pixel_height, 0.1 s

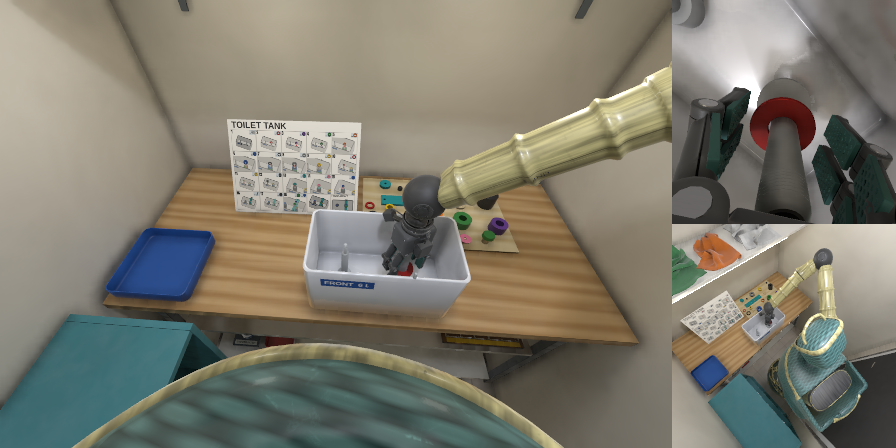R 172 599 388, 0 100 0, 91 0 41, 68. Base. Camera 703, 0 75 66, 100 0 0

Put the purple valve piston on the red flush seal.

R405254142500500500500 B500500500
